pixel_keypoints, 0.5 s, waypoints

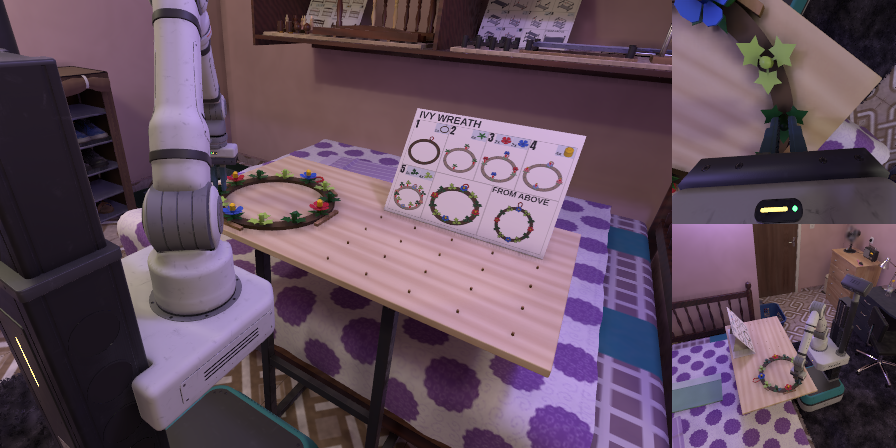R -336 -110 1126, -4 87 48, -100 -2 -5, 12. Base. Camera 506, 4 -88 -47

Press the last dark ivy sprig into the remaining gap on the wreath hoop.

R379383502387443501380443502 B500500500
